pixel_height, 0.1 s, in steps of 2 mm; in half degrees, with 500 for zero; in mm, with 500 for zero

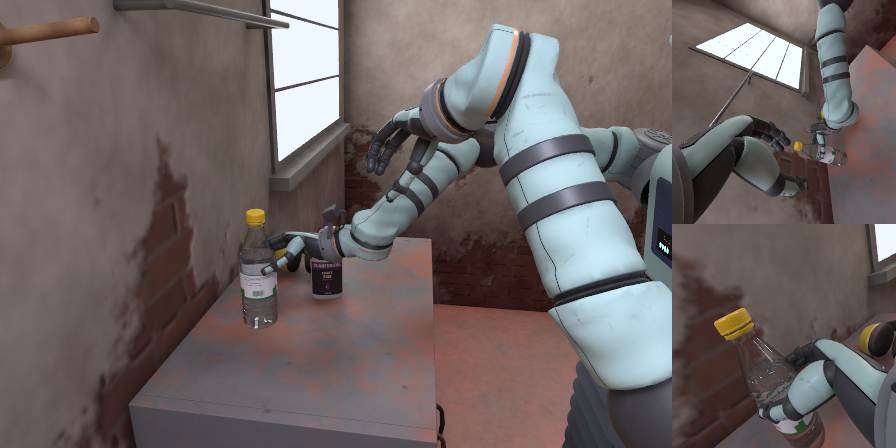R -136 341 763, -82 37 -44, -47 0 88, 50, tips 13 7 105, 17 70 105, 3 71 105. L 58 142 563, -45 87 21, 25 35 -90, 44, tips 13 -11 104, 20 -67 105, 5 -67 105. Camera 1383, 0 33 94, 100 1 0

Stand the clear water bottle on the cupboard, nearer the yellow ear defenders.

R250265517500496501485t503528495i499483497m501489498 L384178621500500500499t500500500i500500500m500501500
